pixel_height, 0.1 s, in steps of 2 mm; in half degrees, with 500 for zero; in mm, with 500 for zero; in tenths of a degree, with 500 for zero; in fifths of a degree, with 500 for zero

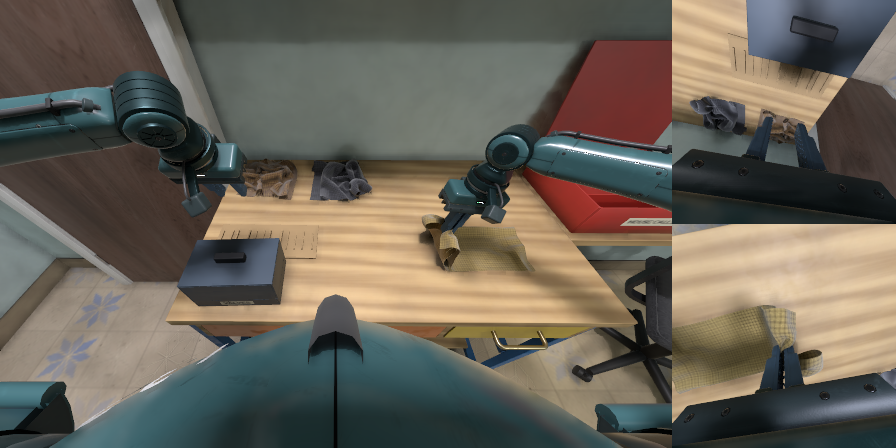R 258 415 351, -14 99 1, -99 -14 -1, 4. L -205 305 357, -1 90 43, -100 0 -1, 32. Base. Head 0 49. Camera 1293, 0 75 66, 100 0 0

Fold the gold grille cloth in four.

R461225442500500509496 L230189494 B500500500
